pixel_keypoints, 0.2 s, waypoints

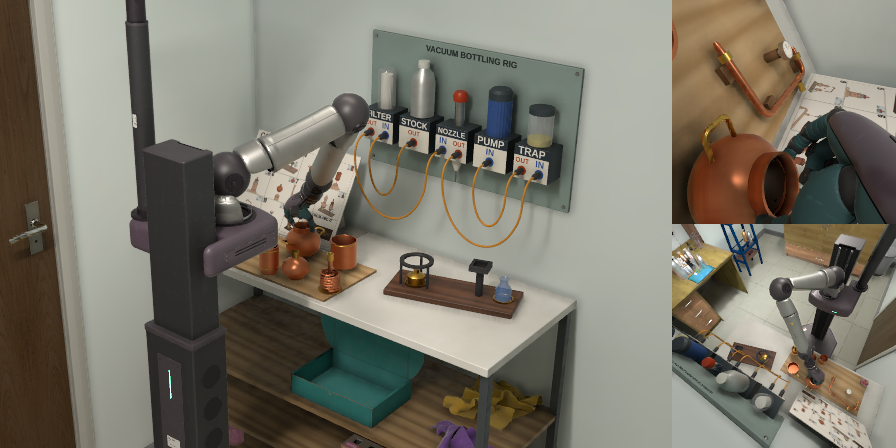R -99 5 3124, 23 71 67, -81 -24 53, 35, tips 15 12 125, 15 81 125, 7 43 72, -10 40 64, -21 40 58. Base. Camera 1354, 1 -92 -40

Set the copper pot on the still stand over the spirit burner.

R458432491473479493463474490t502528495i503475495m500500494r500500494l501500495 B501499500
